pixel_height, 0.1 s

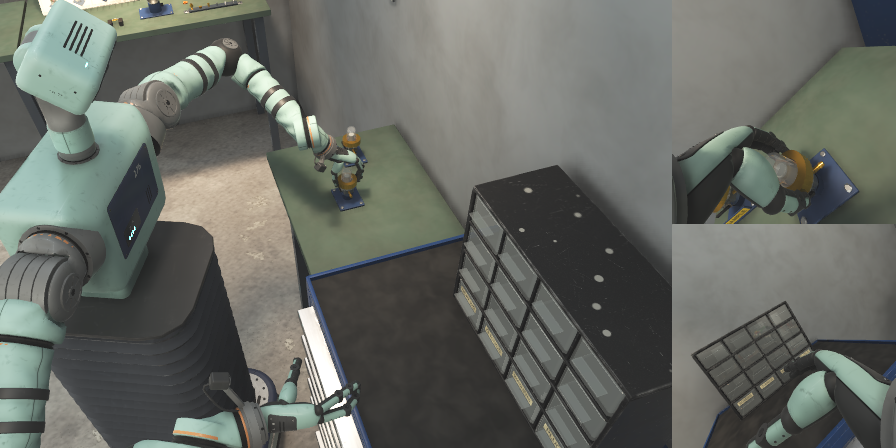R -44 765 430, 46 20 87, 89 -3 -46, 81, tips 13 -10 103, 18 89 104, 3 90 105. L -6 1001 1145, 0 100 -1, -92 0 -39, 46, tips 13 -10 104, 21 -68 105, 5 -68 105. Base. Camera 1069, -3 71 70, 100 4 0

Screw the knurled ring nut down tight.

R325375304 L346179067500548500485t502474495i499513498m500513497 B500500500
